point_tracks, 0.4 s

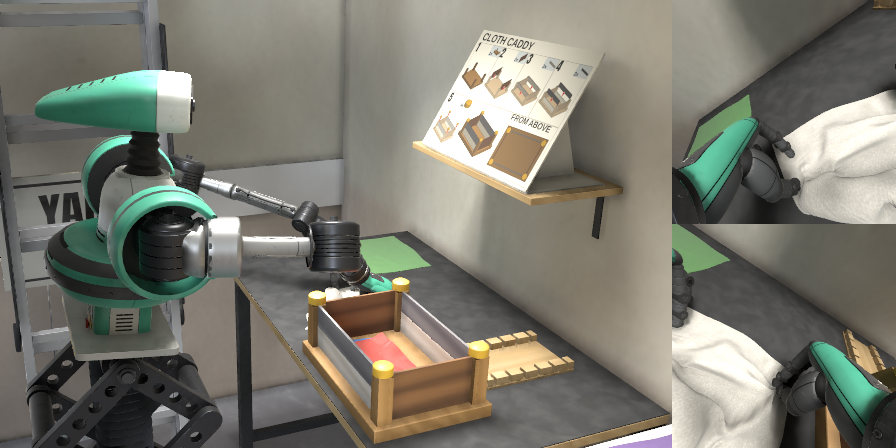R 96 219 1901, -3 90 44, 95 -11 29, 0, tips 13 40 121, 24 45 124, 4 50 122, -10 43 56, -22 42 51. L 33 159 2068, 4 97 25, -91 14 -40, 41, tips 14 -13 124, 24 -54 126, 7 -83 125, -10 -41 66, -21 -39 60. Base. Camera 1660, 2 -94 -34
0: (378.1, 271.4, 1.848)
1: (371.3, 315.7, 1.898)
2: (379.1, 314.5, 1.904)
3: (0.013, 0.040, 0.121)
4: (0.024, 0.045, 0.124)
5: (0.004, 0.050, 0.122)
6: (-0.010, 0.043, 0.056)
7: (-0.022, 0.042, 0.051)
10: (346.0, 239.9, 2.039)
11: (337.0, 286.5, 2.056)
12: (358.2, 282.6, 2.080)
13: (0.014, -0.013, 0.124)
14: (0.024, -0.054, 0.126)
15: (0.007, -0.083, 0.125)
16: (-0.010, -0.041, 0.066)
17: (-0.021, -0.039, 0.060)
base: (0.000, 0.000, 0.000)

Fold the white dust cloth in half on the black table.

0: (378.3, 271.8, 1.849)
1: (371.5, 316.2, 1.899)
2: (379.3, 315.0, 1.905)
3: (0.019, 0.067, 0.107)
4: (0.017, 0.029, 0.115)
5: (0.005, 0.038, 0.116)
7: (-0.021, 0.041, 0.051)
10: (346.0, 241.6, 2.040)
11: (340.1, 287.6, 2.061)
12: (355.0, 284.8, 2.078)
13: (0.016, -0.030, 0.122)
14: (0.022, -0.044, 0.122)
15: (0.006, -0.075, 0.124)
16: (-0.010, -0.041, 0.065)
17: (-0.021, -0.039, 0.059)
